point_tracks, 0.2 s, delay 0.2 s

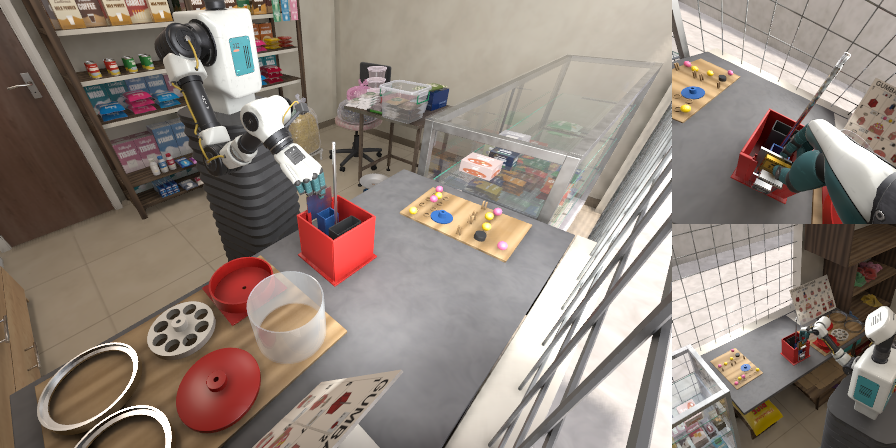R -47 -79 774, 23 67 71, 66 42 -62, 0, tips 16 36 125, 16 58 125, 7 45 63, -10 43 56, -22 42 51. Base. Camera 584, -3 -79 -61
0: (301.9, 152.9, 0.689)
1: (314.0, 190.6, 0.780)
2: (318.9, 193.4, 0.768)
3: (0.016, 0.036, 0.125)
4: (0.016, 0.058, 0.125)
5: (0.007, 0.045, 0.063)
6: (-0.010, 0.043, 0.056)
7: (-0.022, 0.042, 0.051)
base: (0.000, 0.000, 0.000)

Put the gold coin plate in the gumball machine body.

0: (303.4, 166.4, 0.710)
1: (315.0, 201.8, 0.801)
2: (319.7, 204.7, 0.789)
3: (0.018, 0.050, 0.120)
4: (0.019, 0.044, 0.120)
5: (0.007, 0.044, 0.063)
